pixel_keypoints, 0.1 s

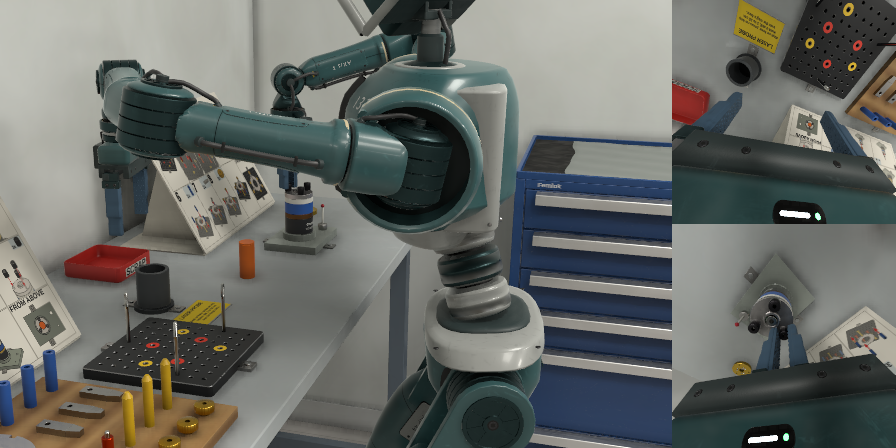R -98 -86 1852, -1 96 28, -76 18 -63, 13. L -319 -12 1396, -1 96 28, -10 28 -95, 110. Base. Camera 570, 1 -96 -28

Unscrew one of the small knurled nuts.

R451350500456433505447440495 L289373500
